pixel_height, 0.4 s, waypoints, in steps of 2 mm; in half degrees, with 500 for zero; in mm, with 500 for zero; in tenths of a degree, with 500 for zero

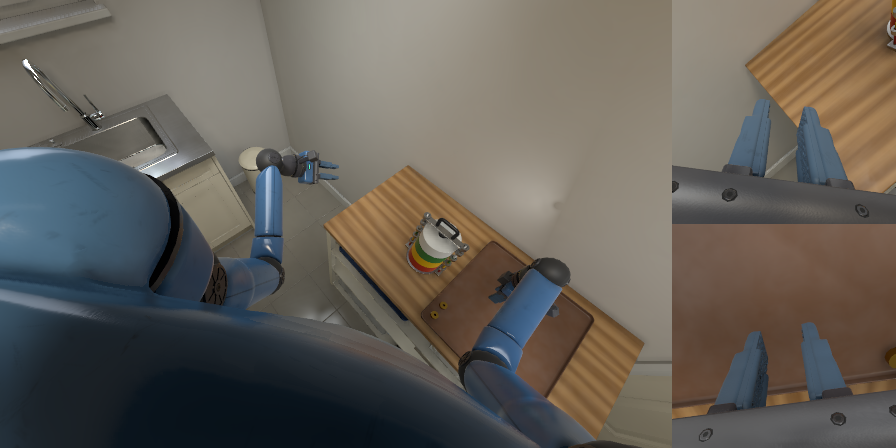R 536 806 199, 0 100 0, -76 0 -65, 31. L -8 616 563, 82 50 29, -3 53 -85, 26. Base. Camera 1754, 0 86 50, 100 0 0

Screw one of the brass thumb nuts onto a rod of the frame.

R497294474500500500500 L333171570500500500500 B446568500
